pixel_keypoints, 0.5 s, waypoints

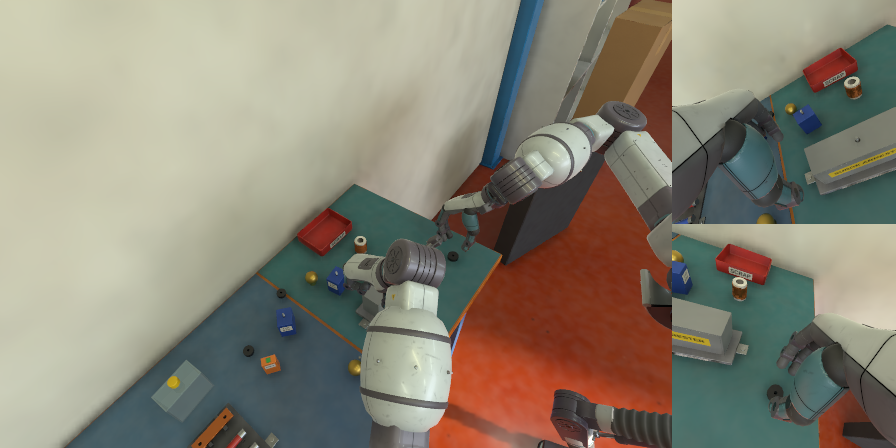R 335 43 1039, 5 83 55, -57 -43 70, 44, tips 21 26 153, 33 91 154, 9 91 154. L 76 164 883, 9 67 74, 82 37 -44, 48, tips 22 -11 153, 22 -104 155, 8 -54 93. Base. Camera 923, -10 -66 -74

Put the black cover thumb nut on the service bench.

R623487497630533533604530502t500499500i500501500m500500499 L529557499544611498518591501t500501500i500499500m500500500 B500500500
